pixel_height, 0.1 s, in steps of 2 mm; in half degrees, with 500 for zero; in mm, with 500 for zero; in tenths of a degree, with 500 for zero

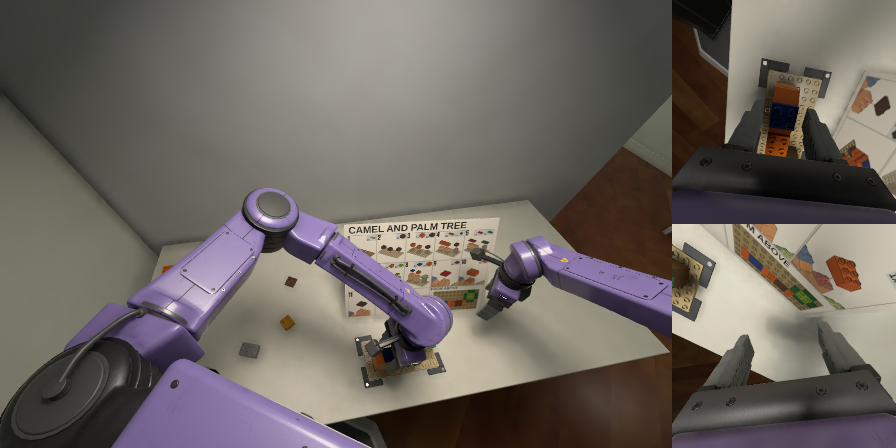R 407 656 291, 0 100 0, 58 0 82, 80. L 129 672 166, -17 98 -3, -18 0 98, 49. Base. Camera 1537, 0 76 65, 100 0 0

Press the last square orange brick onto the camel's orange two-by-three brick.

R487300441 L388349442500499500500
